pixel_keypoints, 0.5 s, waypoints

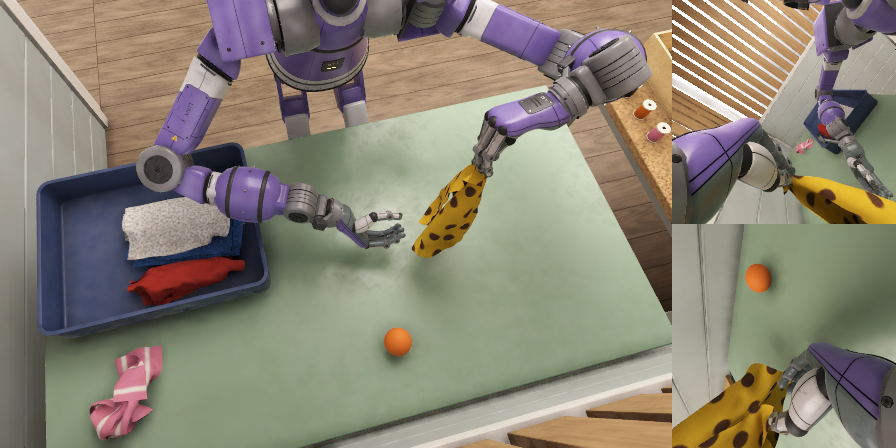R 137 4 995, 98 -20 -7, 20 75 63, 34, tips 15 22 124, 21 71 125, 4 71 125, -13 72 122. L 243 -104 741, -30 69 65, 93 6 36, 0, tips 14 -44 124, 23 -51 126, 3 -48 126, -12 -47 121. Base. Camera 1040, 1 -37 -93

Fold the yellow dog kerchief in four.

R523513500574483500575510500t500500500i501501501r500500500 L686310500t505472486i496519491m502510495r500500500 B500499500
